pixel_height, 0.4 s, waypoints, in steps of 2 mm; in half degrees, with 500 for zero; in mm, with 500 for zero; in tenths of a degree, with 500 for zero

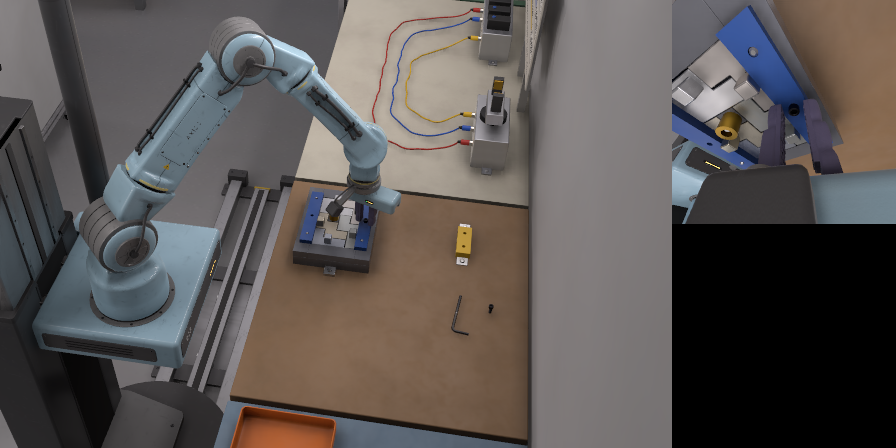R 77 1248 1294, 0 100 0, 88 0 -48, 17. Base. Camera 2163, 1 70 71, 100 -2 0

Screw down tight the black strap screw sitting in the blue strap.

R361218457500390500499 B500500500
